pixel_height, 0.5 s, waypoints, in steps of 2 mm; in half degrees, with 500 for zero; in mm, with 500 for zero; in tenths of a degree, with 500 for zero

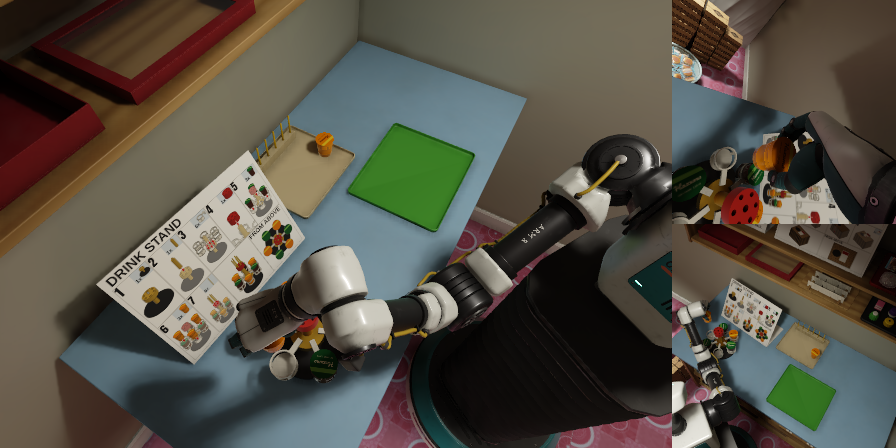R -111 649 193, -12 97 23, -89 0 -45, 45, tips 15 14 124, 24 74 126, 6 74 125, -10 43 56, -22 41 51. Base. Camera 1745, 0 84 54, 100 0 0

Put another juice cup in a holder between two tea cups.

R268337549500500500485t501515498i499492499m500493498r500500500l500500500 B500500500
